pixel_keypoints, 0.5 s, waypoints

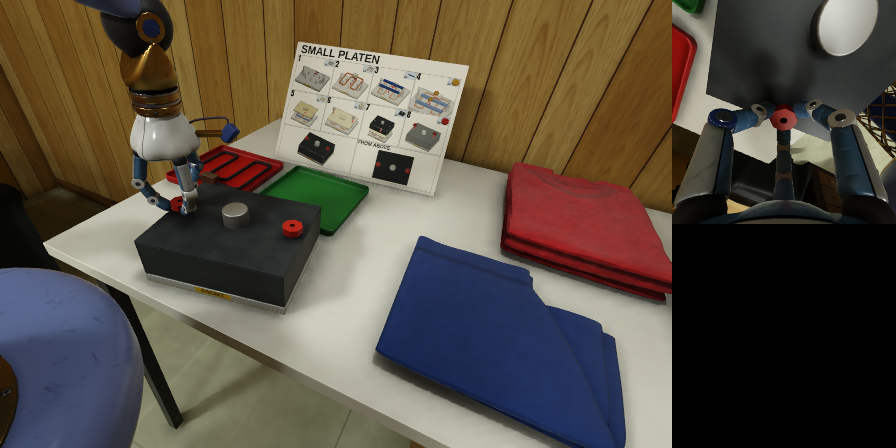R -252 -36 552, -7 80 60, -30 56 -78, 25, tips 0 -20 146, 17 10 146, -18 10 146. Camera 416, 7 -80 -60

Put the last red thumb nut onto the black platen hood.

R328360501356455504334477499t500498500i501500500m499501500
